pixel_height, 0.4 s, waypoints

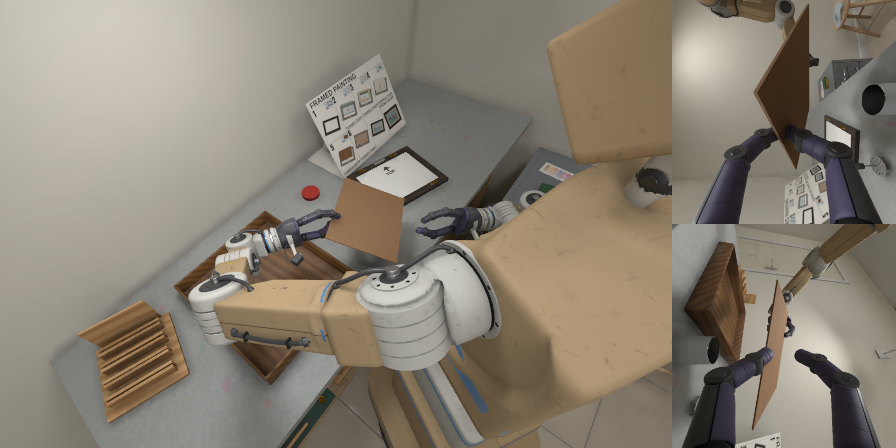R 175 673 515, -97 -16 -19, 17 -99 -1, 24, tips 0 -21 146, 0 20 146. L -48 634 518, 93 0 36, 0 100 1, 0, tips 0 8 144, 0 -5 146. Base. Camera 872, -6 78 62, 100 7 0

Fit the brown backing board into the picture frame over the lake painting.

R404228174491499520501i500500500 L334217239500500500500t500475485i500540468 B500500500
